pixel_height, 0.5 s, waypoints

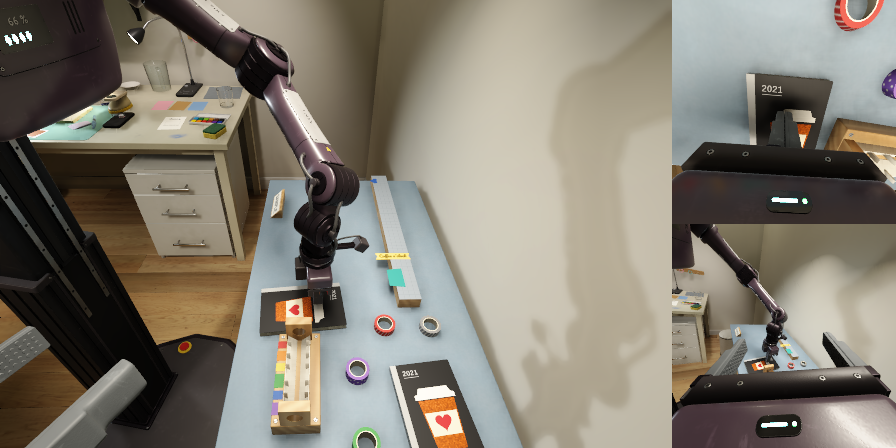R -169 214 110, 42 7 91, 87 -31 -38, 110. L -21 594 469, 0 100 0, 13 0 -99, 0. Base. Camera 628, 2 63 77, 100 -3 0

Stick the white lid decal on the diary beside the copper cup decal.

R062365414 L317299025505500500515 B500500500
